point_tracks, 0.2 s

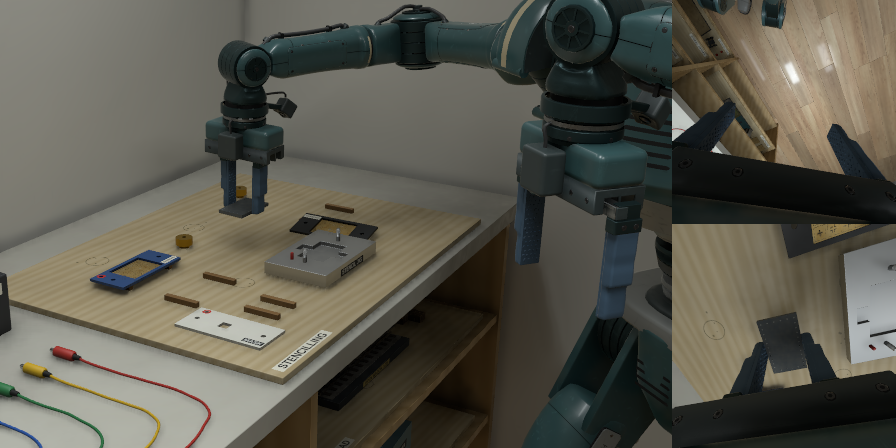R -138 -33 1518, -4 94 35, 86 21 -46, 41. L 193 42 844, -2 94 34, 37 32 -87, 110. Base. Camera 567, 2 -94 -34
0: (243.4, 123.3, 1.476)
1: (226.4, 196.8, 1.532)
2: (259.7, 204.8, 1.504)
10: (581.2, 134.5, 0.803)
11: (613.6, 304.4, 0.788)
12: (524.1, 247.0, 0.901)
base: (0.000, 0.000, 0.000)

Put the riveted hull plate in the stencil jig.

0: (279.4, 129.7, 1.446)
1: (263.9, 205.7, 1.499)
2: (293.8, 212.2, 1.475)
